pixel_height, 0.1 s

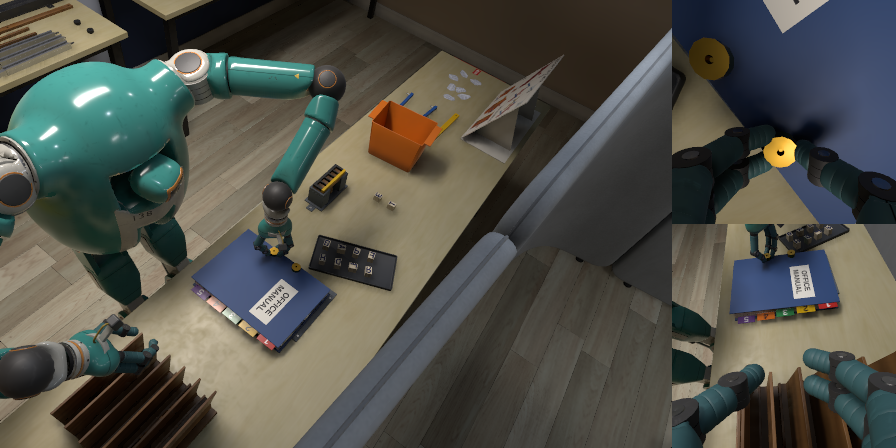R -243 882 366, 40 73 55, 78 4 -63, 29, tips 0 -24 145, 12 23 146, -12 23 146. L -11 1100 743, 0 100 0, -96 0 -29, 13, tips 0 15 145, 12 -15 146, -12 -15 146. Base. Camera 1152, 12 78 61, 99 -15 0

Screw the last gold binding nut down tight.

R139340270500500500499t500500500i500500500m500500500 L273250054500501500487t500492497i500507498m500506498 B500500500
